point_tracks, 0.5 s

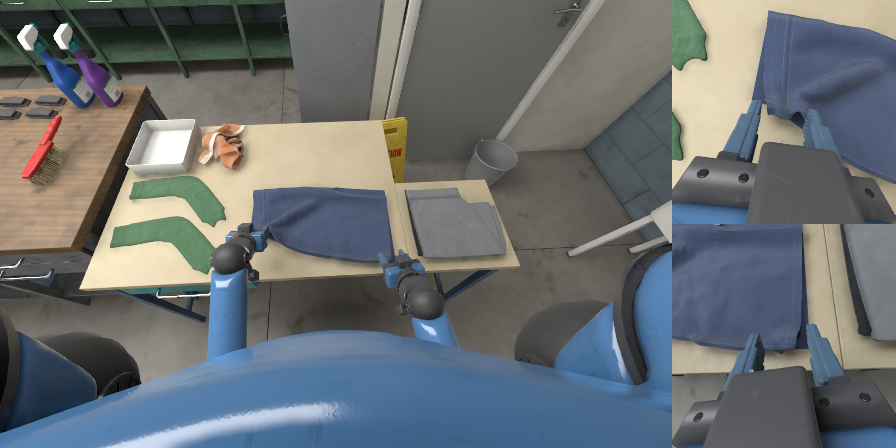R 162 95 774, -12 -33 93, 99 -14 8, 50. L -240 21 800, -3 -25 97, 100 -4 2, 50. Base. Camera 1606, 0 -48 -88
0: (405.8, 277.3, 0.661)
1: (378.8, 257.5, 0.771)
2: (402.0, 253.9, 0.776)
10: (243.6, 243.0, 0.684)
11: (267.2, 229.7, 0.801)
12: (243.9, 230.6, 0.799)
base: (0.000, 0.000, 0.000)

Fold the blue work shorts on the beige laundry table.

0: (408.3, 259.4, 0.637)
1: (381.4, 251.4, 0.754)
2: (405.3, 248.3, 0.759)
10: (232.8, 234.2, 0.662)
11: (259.2, 230.0, 0.783)
12: (235.3, 231.3, 0.781)
